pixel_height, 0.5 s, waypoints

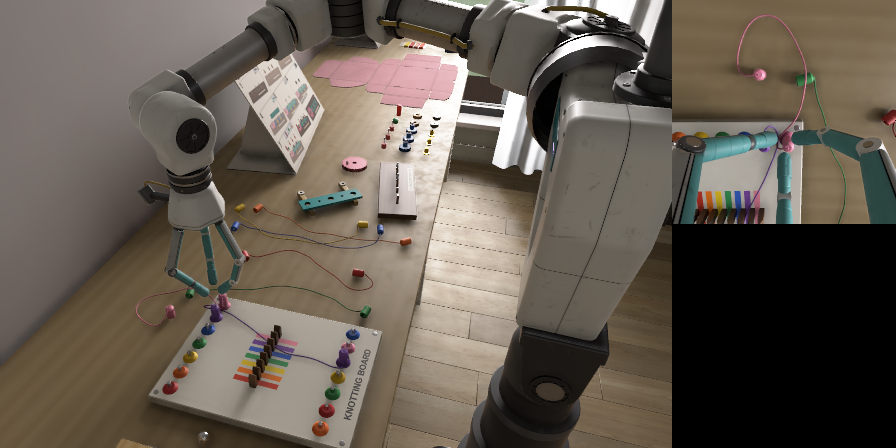R -202 581 617, 1 100 1, 72 -2 69, 17, tips 0 -15 198, 13 8 198, -12 7 198. Base. Camera 645, 0 59 81, 100 -1 0

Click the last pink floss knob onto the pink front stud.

R166294051500500501507t500497501i502501501m496502502 B500500500
